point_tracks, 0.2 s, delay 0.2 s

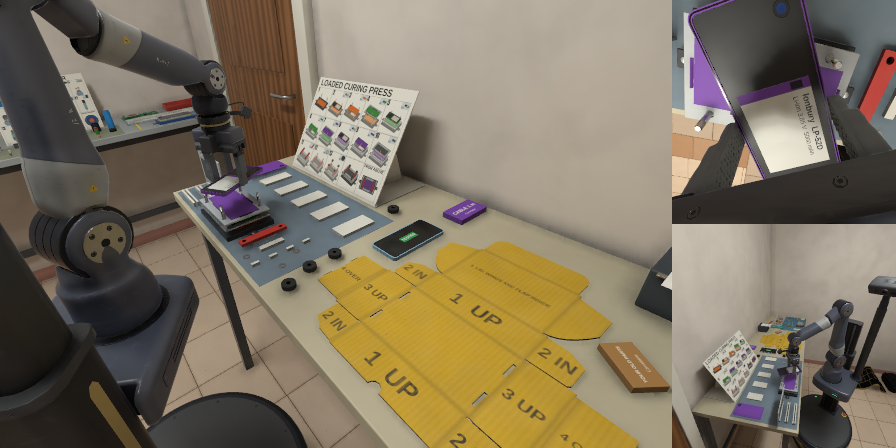R -256 -110 851, 8 86 51, 91 15 -38, 74. Base. Camera 445, -7 -86 -51
0: (215.5, 127.2, 0.790)
1: (212.7, 175.1, 0.869)
2: (243.8, 179.0, 0.833)
base: (0.000, 0.000, 0.000)

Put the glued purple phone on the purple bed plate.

0: (214.7, 127.0, 0.793)
1: (208.3, 179.7, 0.847)
2: (245.5, 173.5, 0.863)
